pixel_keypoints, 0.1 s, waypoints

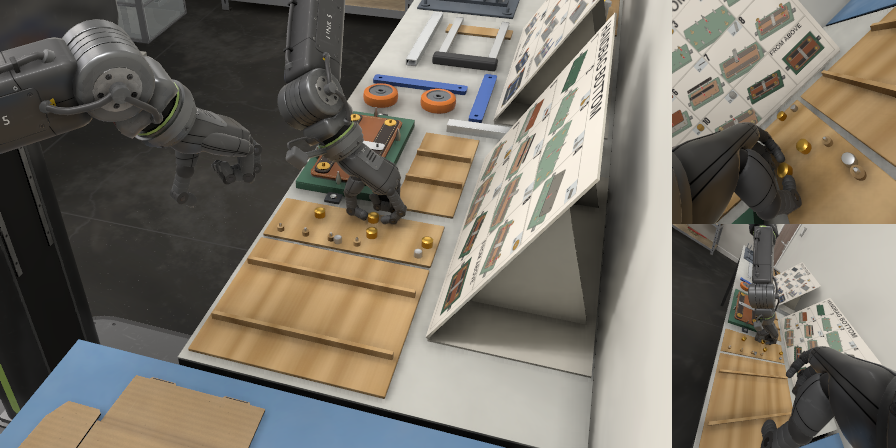R -123 -36 802, 2 79 62, 81 -38 45, 39, tips 13 4 97, 13 74 98, 5 37 63, -8 34 55, -18 33 50. L 56 -4 1086, 2 80 60, -94 -18 27, 10, tips 14 -23 91, 15 -55 92, 5 -37 62, -8 -34 56, -18 -32 50. Base. Camera 663, -2 -79 -61

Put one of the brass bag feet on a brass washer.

R371298501359464500411433501t500499500i501500499m500500500r500500500l500500500 L538389499531493499545497501t500495500i500507500m500499500r500500500l500500500 B500500500
